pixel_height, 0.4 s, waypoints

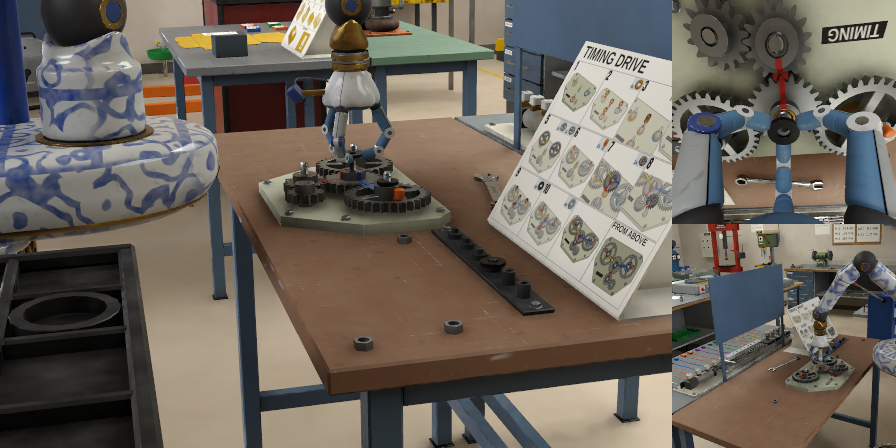R 17 384 1681, 0 100 0, 38 0 93, 29, tips 0 -23 132, 20 10 132, -19 10 132. Base. Camera 452, -1 28 96, 100 3 0

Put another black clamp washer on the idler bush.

R352166057500500500486t500505498i493496496m508496495 B500500500
